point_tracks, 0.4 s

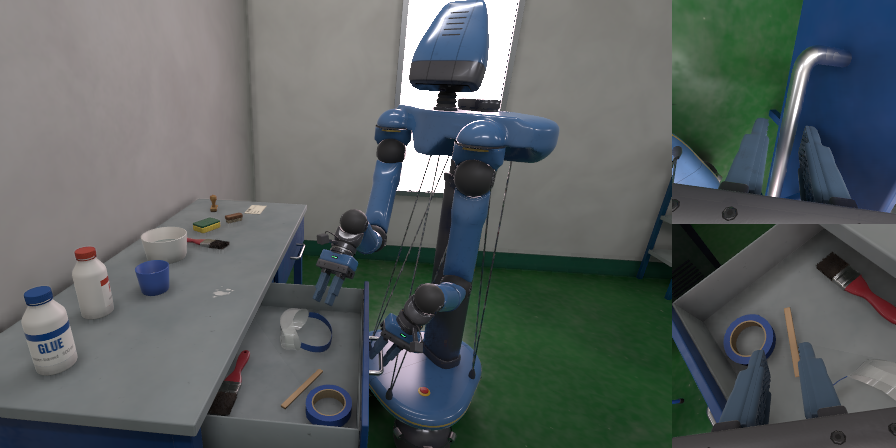R -32 193 985, -37 88 -29, -82 -16 54, 28. L 118 362 1036, -53 78 34, -84 -52 -12, 30. Camera 747, 3 -94 -35
0: (339.5, 255.4, 1.020)
1: (330.3, 299.9, 0.972)
2: (315.4, 294.9, 0.998)
10: (404.3, 325.3, 0.996)
11: (370.8, 351.1, 1.033)
12: (385.8, 359.8, 1.039)

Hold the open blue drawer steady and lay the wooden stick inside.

0: (339.6, 255.5, 1.020)
1: (330.3, 300.0, 0.972)
2: (315.4, 295.0, 0.998)
10: (412.1, 319.8, 0.986)
11: (377.4, 345.6, 1.023)
12: (392.4, 354.7, 1.029)
